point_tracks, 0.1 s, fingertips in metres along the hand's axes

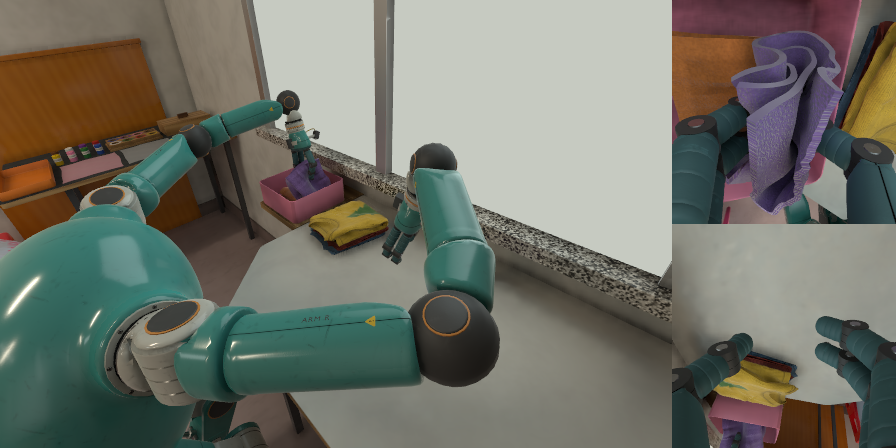R 146 47 737, -6 61 79, -64 58 -50, 49, tips 0 -34 145, 12 32 147, -12 33 147. L -89 -160 1116, 24 90 36, 59 16 -79, 7, tips 0 12 144, 12 -12 146, -12 -12 146. Base. Camera 598, -8 -83 -56
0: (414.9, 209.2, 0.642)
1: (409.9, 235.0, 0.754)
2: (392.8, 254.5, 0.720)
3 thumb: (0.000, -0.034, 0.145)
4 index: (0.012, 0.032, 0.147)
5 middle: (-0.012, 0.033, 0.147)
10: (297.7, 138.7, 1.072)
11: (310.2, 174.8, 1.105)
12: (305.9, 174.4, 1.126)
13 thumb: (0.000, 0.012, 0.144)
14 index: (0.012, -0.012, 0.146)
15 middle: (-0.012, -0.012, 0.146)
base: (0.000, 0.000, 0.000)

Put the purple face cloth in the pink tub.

0: (414.9, 209.1, 0.642)
1: (409.9, 234.9, 0.754)
2: (392.7, 254.4, 0.720)
10: (295.7, 141.1, 1.088)
11: (308.2, 176.5, 1.119)
12: (305.1, 176.5, 1.135)
13 thumb: (0.000, 0.003, 0.140)
14 index: (0.012, -0.004, 0.143)
15 middle: (-0.012, -0.004, 0.143)
